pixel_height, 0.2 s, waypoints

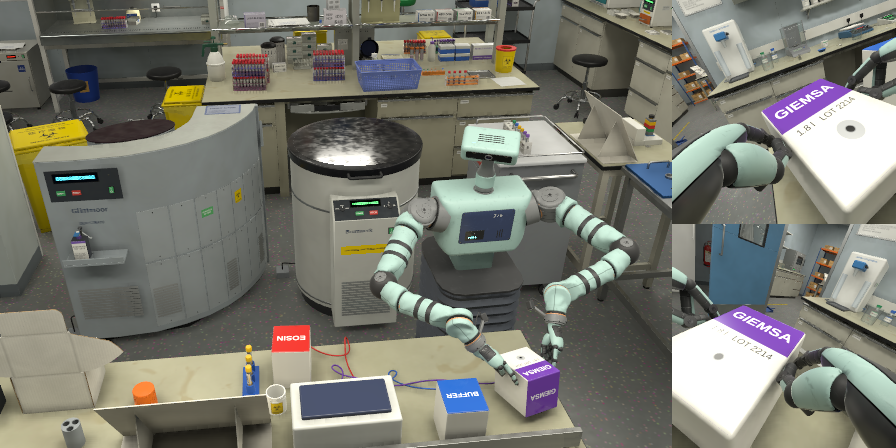R 475 1317 1393, 43 89 16, 47 -7 -88, 0, tips 27 66 79, 15 96 100, 4 34 53. L 607 1320 1446, -42 89 -18, -27 7 96, 0, tips 28 -66 79, 15 -92 102, 5 -34 54. Base. Camera 1427, -1 50 87, 100 1 0

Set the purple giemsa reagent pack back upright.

R505365123499504498500t501500500i529498498m500500500 L542357122498514500500t501500501i528499497m500501500 B500500500
